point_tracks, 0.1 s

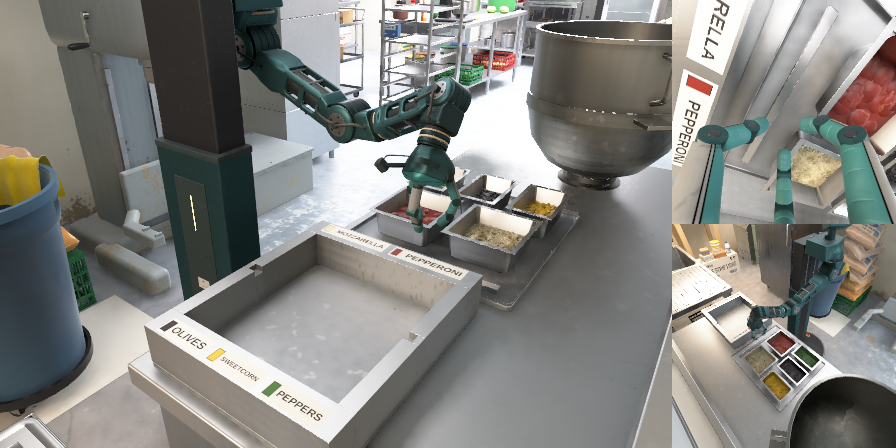R 184 -10 1046, 5 86 51, 60 -43 67, 42, tips 0 -29 153, 26 15 153, -26 15 153. Base. Camera 1446, -1 -89 -46
0: (427.8, 164.1, 0.985)
1: (417.8, 224.8, 1.025)
2: (432.7, 211.8, 1.067)
3: (0.000, -0.029, 0.153)
4: (0.026, 0.015, 0.153)
5: (-0.026, 0.015, 0.153)
base: (0.000, 0.000, 0.000)

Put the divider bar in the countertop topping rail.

0: (426.8, 180.2, 1.001)
1: (416.9, 239.5, 1.040)
2: (431.7, 226.0, 1.083)
3: (0.000, -0.030, 0.153)
4: (0.026, 0.014, 0.153)
5: (-0.026, 0.014, 0.153)
